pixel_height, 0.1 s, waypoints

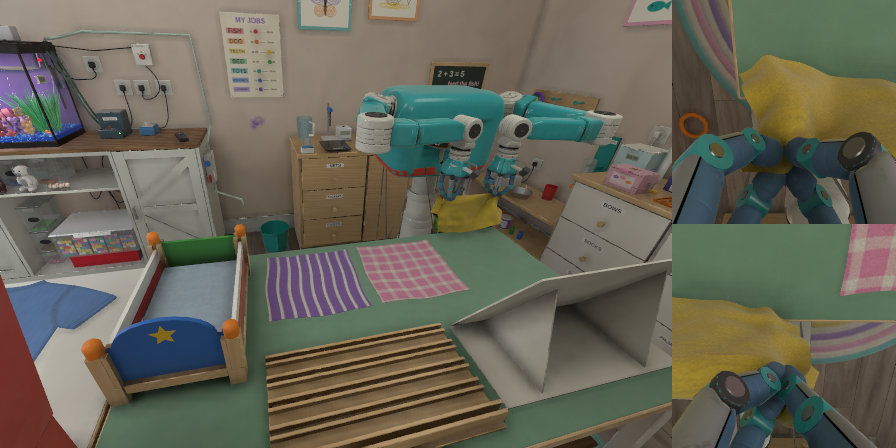R 378 403 901, 0 100 0, -86 0 51, 3, tips 0 -7 125, 2 0 126, 0 10 123, -6 0 122. L 544 406 941, 0 100 0, -52 0 -86, 3, tips 0 10 121, 10 0 120, 0 -7 119, -8 0 120. Base. Camera 546, 1 50 87, 100 -3 0

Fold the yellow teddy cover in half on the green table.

R443193134500501500497t500521486i469500478m500476484r522500484 L487190132501500500497t500489493i482500489m500513491r516500489 B500500500
